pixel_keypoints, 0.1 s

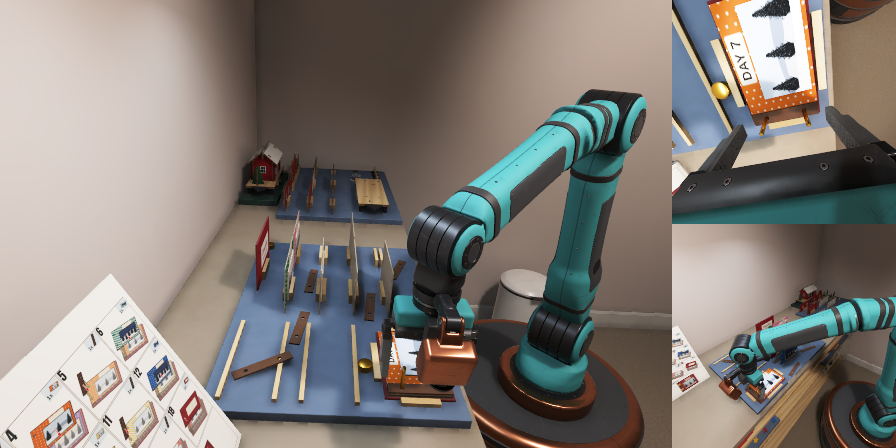R 137 230 669, -6 92 38, 100 6 3, 110. Base. Camera 532, 5 -92 -38

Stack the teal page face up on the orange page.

R596563509557660509613664508 B500500500
